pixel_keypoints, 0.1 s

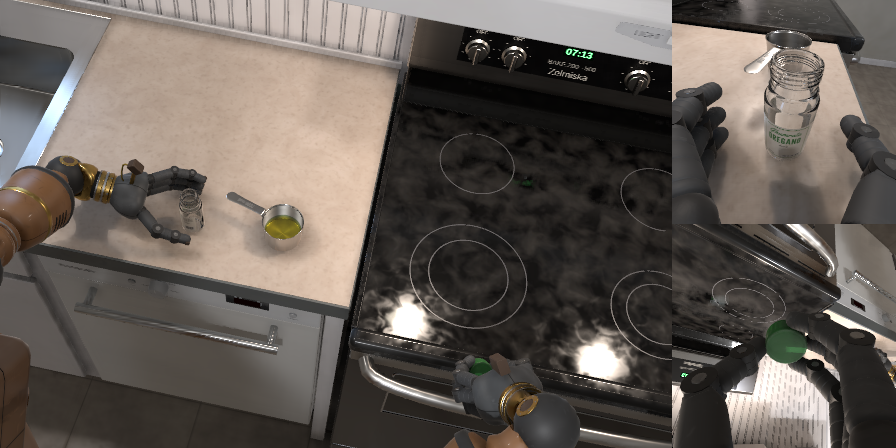R 216 221 1154, -14 -8 99, -93 35 -10, 32, tips 0 -23 144, 23 11 146, 0 26 146, -23 10 146. L -280 -25 1495, 94 27 23, -11 83 -55, 107, tips 0 63 145, 23 -62 146, 0 -62 146, -23 -62 147. Camera 1306, 7 -54 -84

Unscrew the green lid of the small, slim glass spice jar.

R674757500656714500634728501t500527488i500487495m500479492r500488494 L290452500345521499360437501t500500500i500500500m500500500r500500500
